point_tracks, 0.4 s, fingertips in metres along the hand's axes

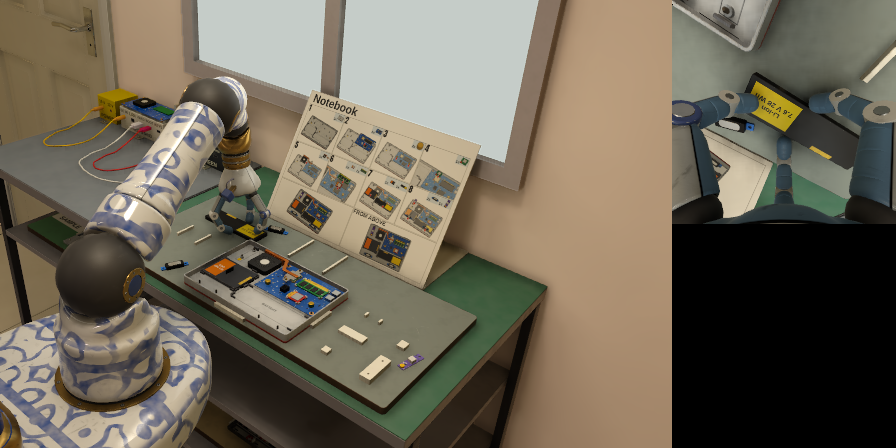R -202 9 1526, 7 91 41, -79 -20 58, 56, tips 0 -36 138, 31 18 137, -31 18 137. Base. Camera 812, 7 -86 -50
0: (237.8, 176.9, 1.477)
1: (256.8, 230.7, 1.504)
2: (232.5, 223.7, 1.548)
3 thumb: (0.000, -0.036, 0.138)
4 index: (0.031, 0.018, 0.137)
5 middle: (-0.031, 0.018, 0.137)
base: (0.000, 0.000, 0.000)

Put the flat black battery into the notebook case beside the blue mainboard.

0: (237.8, 177.7, 1.478)
1: (255.8, 231.2, 1.507)
2: (233.5, 224.8, 1.548)
3 thumb: (0.000, -0.031, 0.133)
4 index: (0.029, 0.018, 0.135)
5 middle: (-0.030, 0.017, 0.135)
